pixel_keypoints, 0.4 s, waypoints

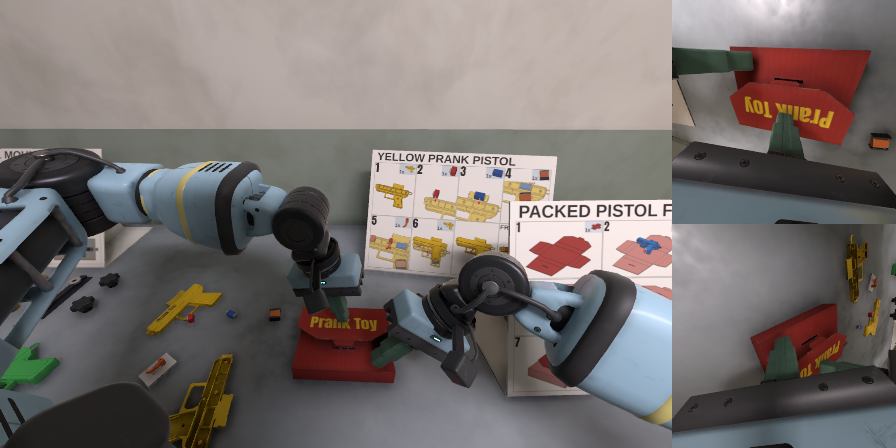R 70 212 385, -59 69 42, -80 -53 -27, 0. L 11 163 439, 27 82 50, -94 11 33, 0. Base. Camera 1229, 0 -85 -53

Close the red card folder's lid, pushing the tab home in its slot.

R597646519548708517536700515 L485562510499633511511633508 B500500500
